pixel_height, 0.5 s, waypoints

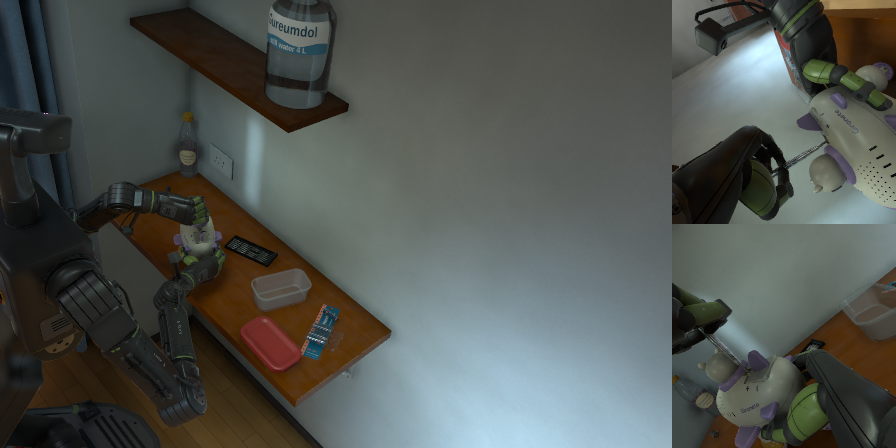R -221 1191 1301, -30 20 93, 95 1 31, 73, tips 16 3 125, 21 92 126, 4 90 125, -12 85 121, -28 104 102. L -213 1052 1322, 59 21 78, -78 -10 61, 0, tips 17 -40 105, 19 -56 107, 6 -45 63, -10 -44 56, -22 -42 50. Base. Camera 1271, 9 62 78, 99 -14 0

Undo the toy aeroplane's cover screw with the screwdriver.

R199248081500500500485t504554486i499462496m501480496r500500500l500501499 L203206215500475501501t506476483i508528470m500500499r500500499l500500499 B500500500
